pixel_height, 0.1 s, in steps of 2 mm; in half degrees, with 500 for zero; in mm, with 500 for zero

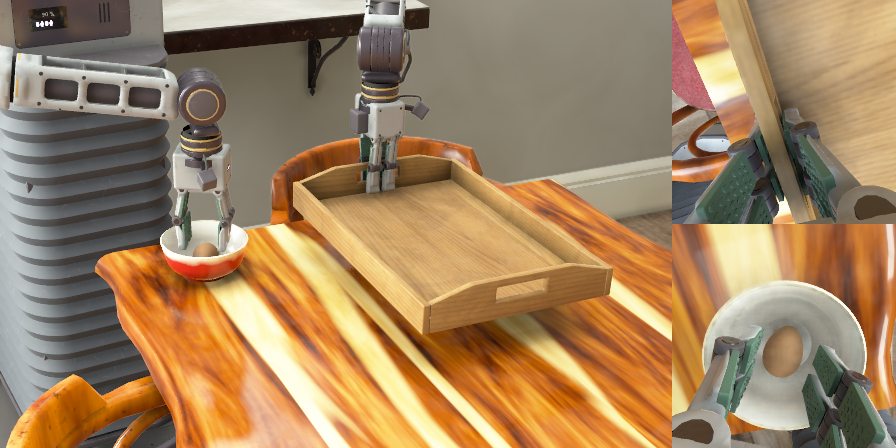R -195 777 1611, 0 100 0, -100 0 8, 50. L 87 749 1781, 1 100 -3, 41 -3 -91, 11. Camera 1610, 1 42 91, 100 -2 0

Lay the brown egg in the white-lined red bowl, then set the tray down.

R202206440500500500508 L377178432493500497489
